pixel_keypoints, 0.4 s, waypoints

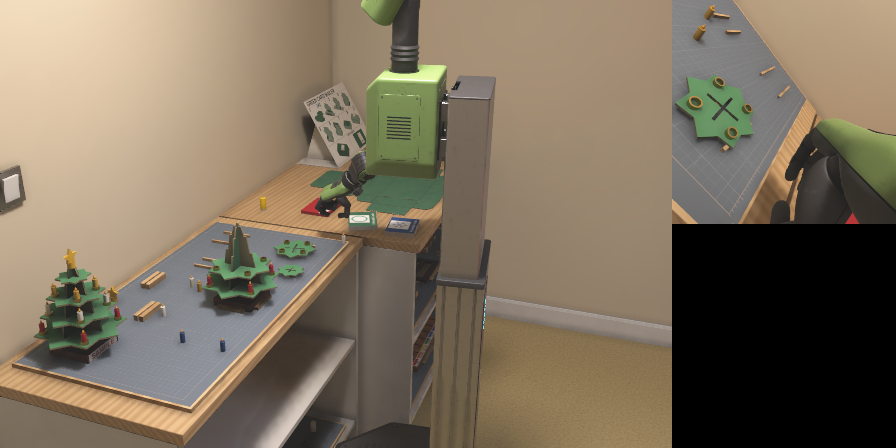R -5 -21 2293, 7 78 62, -96 -12 27, 13, tips 18 27 106, 17 67 108, 6 43 74, -10 40 66. Base. Camera 949, -1 -92 -38

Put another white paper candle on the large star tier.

R494462506505510505491508506t500500500i500500500m500500500r500500500 B500500500
